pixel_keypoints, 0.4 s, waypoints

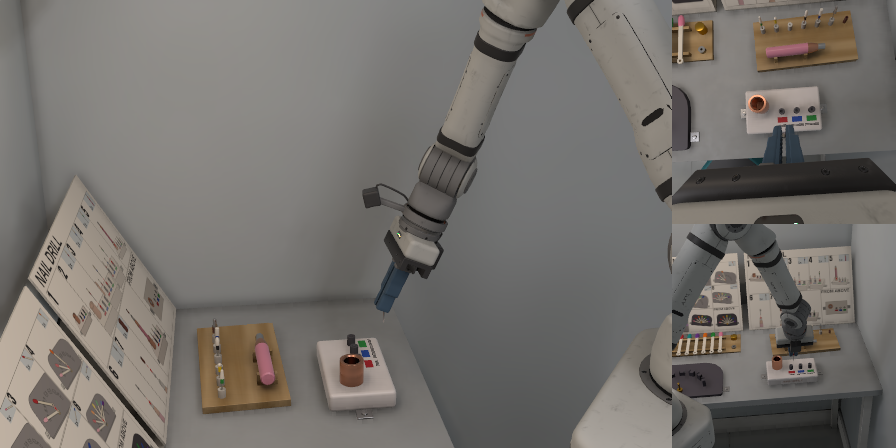R 73 117 1344, -40 88 27, -15 -36 92, 5. Camera 724, 0 -93 -36

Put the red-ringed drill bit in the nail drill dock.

R562532499530638501528629498
